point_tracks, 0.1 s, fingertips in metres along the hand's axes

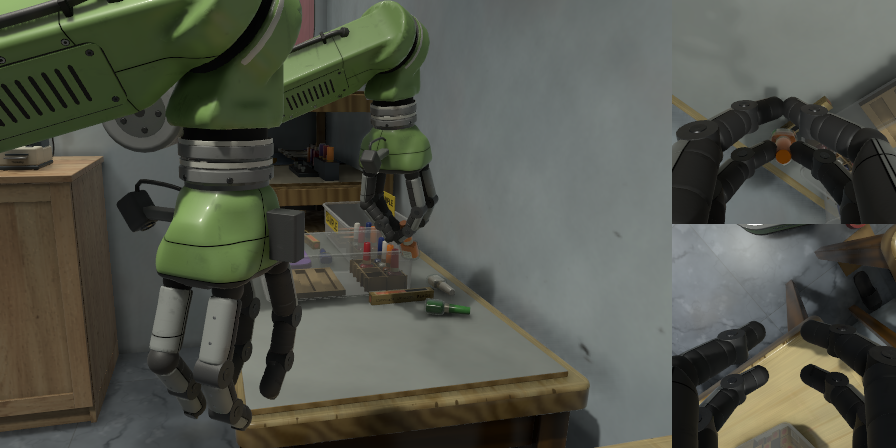R -73 118 374, -2 97 24, 38 -21 90, 24, tips 18 -20 147, 18 20 147, -18 20 146, -18 -20 146. L 89 6 741, 9 92 39, -87 -12 48, 0, tips 18 5 146, 18 -8 146, -18 -12 147, -18 12 147. Base. Camera 337, 1 -97 -23
0: (227.7, 224.8, 0.346)
1: (214.3, 403.4, 0.354)
2: (248.7, 373.0, 0.394)
3 thumb: (0.018, -0.020, 0.147)
4 index: (0.018, 0.020, 0.147)
5 middle: (-0.018, 0.020, 0.146)
6 ring: (-0.018, -0.020, 0.146)
10: (393.9, 145.1, 0.694)
11: (391.1, 226.6, 0.746)
12: (404.2, 228.4, 0.736)
13 thumb: (0.018, 0.005, 0.146)
14 index: (0.018, -0.008, 0.146)
15 middle: (-0.018, -0.012, 0.147)
16 ring: (-0.018, 0.012, 0.147)
base: (0.000, 0.000, 0.000)

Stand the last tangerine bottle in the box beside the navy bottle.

0: (227.4, 224.6, 0.346)
1: (214.0, 403.4, 0.354)
2: (248.8, 372.7, 0.394)
10: (386.3, 124.7, 0.725)
11: (384.4, 206.4, 0.769)
12: (394.8, 208.5, 0.755)
13 thumb: (0.018, 0.003, 0.145)
14 index: (0.018, -0.003, 0.145)
15 middle: (-0.018, -0.006, 0.145)
16 ring: (-0.018, 0.006, 0.145)
